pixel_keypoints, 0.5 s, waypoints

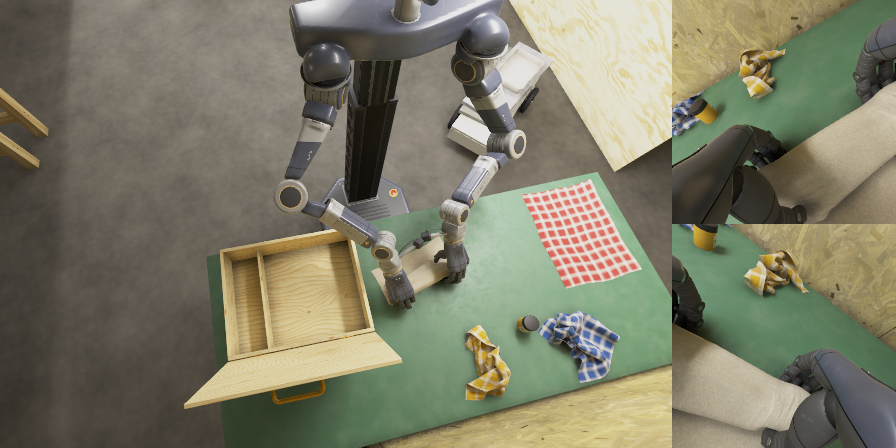R 222 219 1200, 13 32 94, 40 85 -34, 57, tips 15 12 124, 21 82 125, 4 85 125, -13 82 121, -27 83 109. L 359 154 1226, -13 42 90, -40 -85 34, 59, tips 15 -12 125, 21 -86 125, 4 -86 125, -13 -84 122, -27 -83 111. Base. Camera 2060, 0 -39 -92

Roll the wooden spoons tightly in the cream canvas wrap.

R567589499561584497571612500t500502500i500497500m500495501r500496500l500496500 L620550498601558495609579502t500484498i500511500m500508500r500507500l499504498 B500500500
